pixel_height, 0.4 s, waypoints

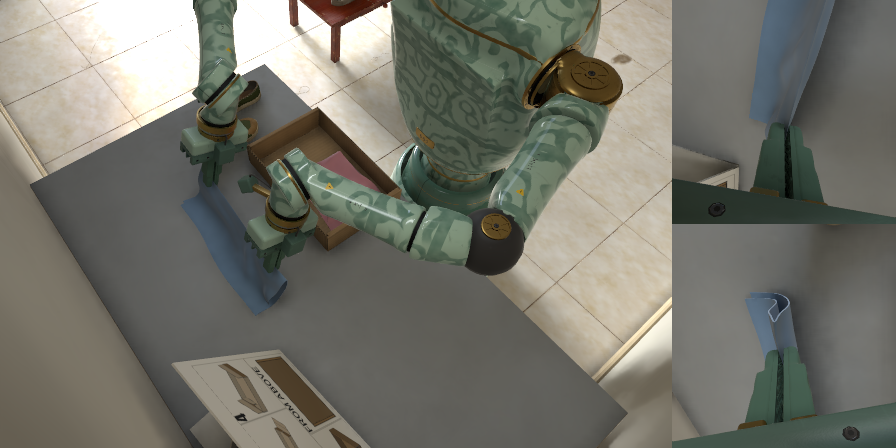R -226 839 616, -22 96 -18, 77 29 57, 2. L -96 841 434, -24 96 -18, 76 29 58, 2. Base. Camera 926, 2 85 52, 100 -2 0

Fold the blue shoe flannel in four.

R219179070499500502501 L280262068499500501502 B500500500
